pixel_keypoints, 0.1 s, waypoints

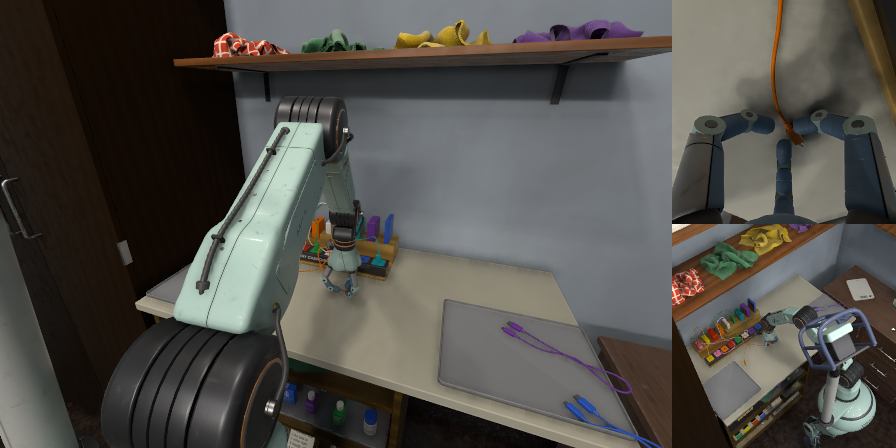R 25 201 905, 0 92 39, 100 0 0, 23, tips 0 -20 133, 17 10 132, -17 10 133. Base. Camera 551, 0 -92 -40

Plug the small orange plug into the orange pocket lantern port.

R508550504498602504515602504t500500499i500500500m500500499 B500499500
